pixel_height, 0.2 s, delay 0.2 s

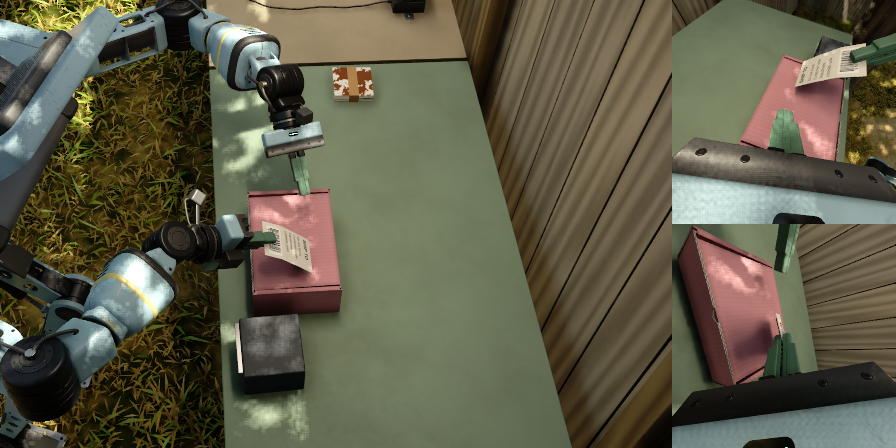R -39 1370 935, 77 47 42, 49 -87 7, 0. L 25 1396 1073, 25 60 -76, -96 5 -28, 0. Base. Camera 1541, 5 81 58, 100 -6 0

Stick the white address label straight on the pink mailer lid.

R273223143499501499502 L309192140494497504501
